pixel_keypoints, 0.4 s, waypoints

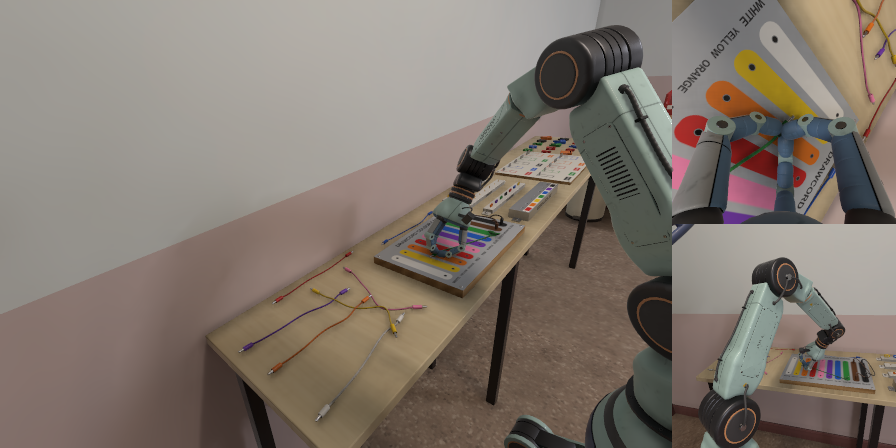R 256 78 882, -37 92 12, -83 -39 41, 3, tips 0 -11 133, 5 3 130, -9 8 133. Base. Camera 495, -9 -90 -42

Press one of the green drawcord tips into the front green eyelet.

R616477496600542499594538496t500506495i499500500m506492494 B500500500
